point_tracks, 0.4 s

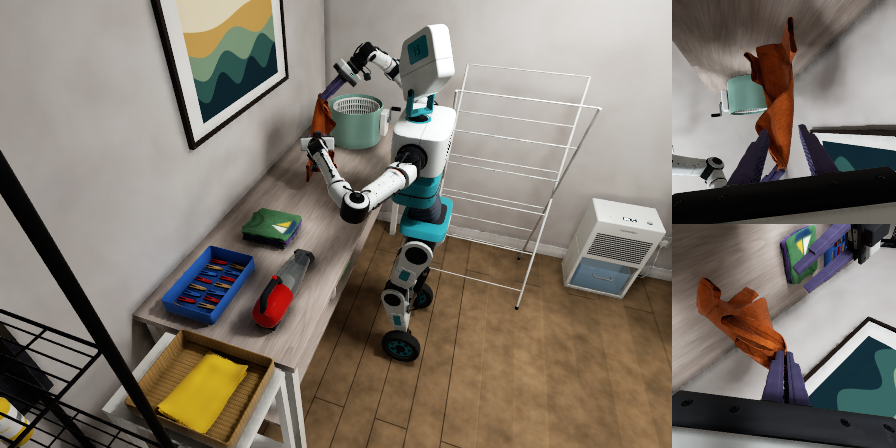R -53 -550 1733, -71 61 33, -54 -19 -82, 3. L -81 -365 1678, -6 -38 92, -100 4 -4, 50. Base. Camera 1111, 0 -78 -62
0: (342.8, 75.8, 1.693)
1: (324.3, 97.4, 1.743)
2: (321.3, 95.0, 1.724)
10: (316.2, 141.5, 1.567)
11: (307.5, 136.3, 1.676)
12: (324.1, 135.8, 1.679)
base: (0.000, 0.000, 0.000)

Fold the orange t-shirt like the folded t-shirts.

0: (340.3, 76.1, 1.695)
1: (321.8, 96.0, 1.757)
2: (318.6, 93.6, 1.741)
10: (317.8, 140.9, 1.579)
11: (308.1, 135.7, 1.687)
12: (324.7, 135.0, 1.692)
